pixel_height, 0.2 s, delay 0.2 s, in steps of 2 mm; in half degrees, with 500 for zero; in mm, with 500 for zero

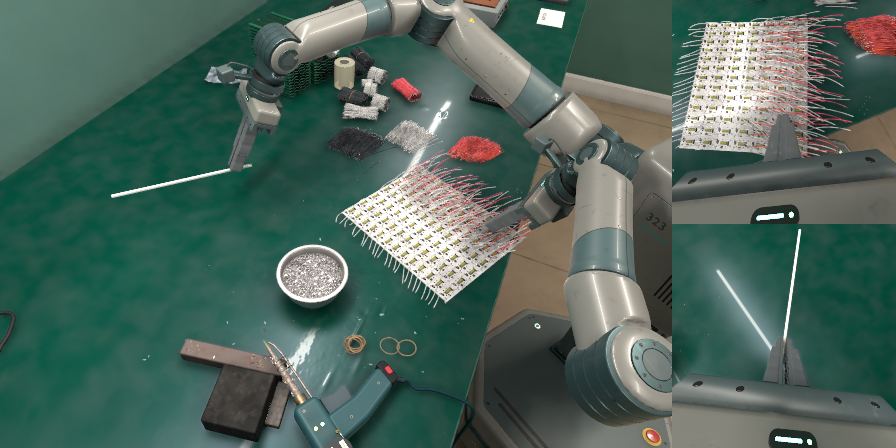R -203 630 758, -40 90 -15, -36 0 93, 4. L 334 694 649, -37 87 32, 65 -1 76, 0. Camera 1575, 1 73 68, 100 -1 0

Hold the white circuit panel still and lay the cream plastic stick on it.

R256163480500527500496 L493225439500500500501
